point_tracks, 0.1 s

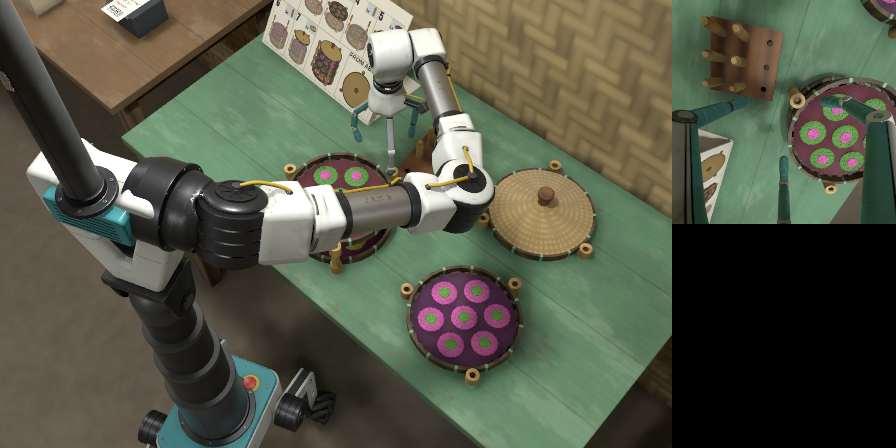R 113 -170 1705, 4 54 84, -83 49 -27, 120, tips 0 -66 199, 57 33 199, -58 33 199. Base. Camera 1494, -5 -54 -84
0: (386.6, 110.7, 1.604)
1: (411.1, 132.3, 1.724)
2: (360.2, 161.2, 1.686)
3: (0.000, -0.066, 0.199)
4: (0.057, 0.033, 0.199)
5: (-0.058, 0.033, 0.199)
base: (0.000, 0.000, 0.000)

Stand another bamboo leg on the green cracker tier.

0: (407.8, 101.2, 1.637)
1: (426.1, 123.8, 1.756)
2: (385.6, 149.6, 1.721)
3: (0.000, -0.054, 0.199)
4: (0.046, 0.027, 0.199)
5: (-0.048, 0.027, 0.199)
